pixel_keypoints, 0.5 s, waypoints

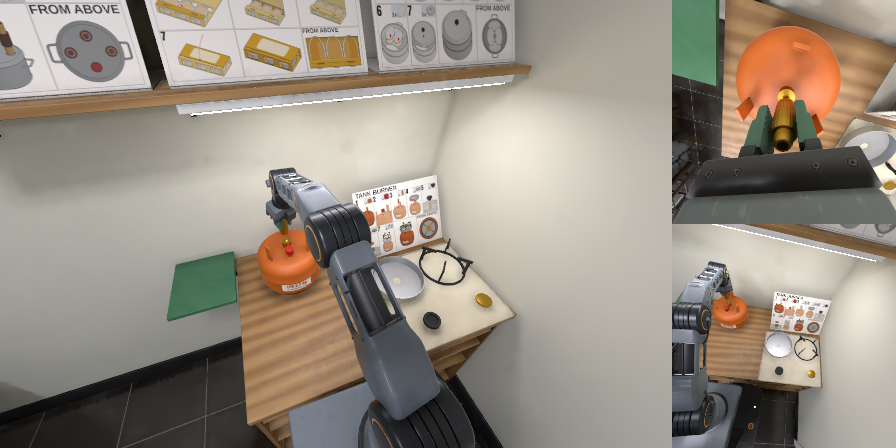R -183 -7 854, -18 61 77, 71 -46 53, 27. Base. Camera 842, 0 -75 -66

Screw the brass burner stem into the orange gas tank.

R448471527443509528452502520 B500500500
